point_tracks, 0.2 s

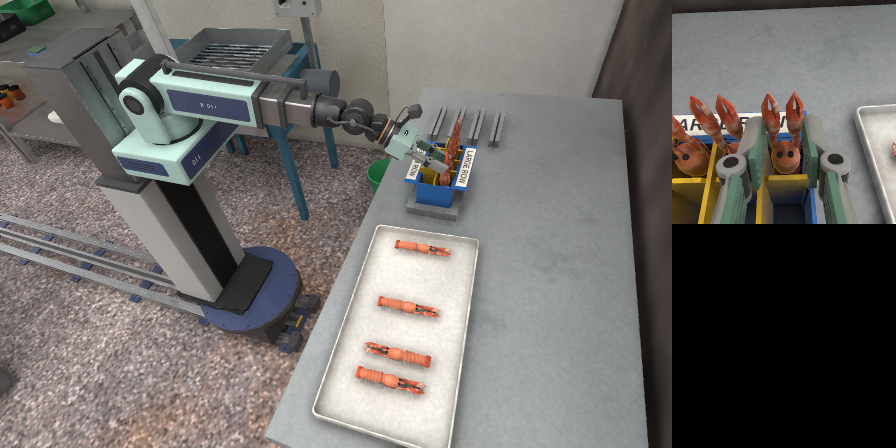R 252 -146 972, 88 47 3, -37 72 -59, 26. Base. Camera 799, -15 -67 -73
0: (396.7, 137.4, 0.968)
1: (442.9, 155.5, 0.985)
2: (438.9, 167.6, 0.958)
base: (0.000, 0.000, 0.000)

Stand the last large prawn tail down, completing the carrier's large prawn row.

0: (396.8, 137.5, 0.968)
1: (443.7, 153.7, 0.990)
2: (438.2, 169.9, 0.954)
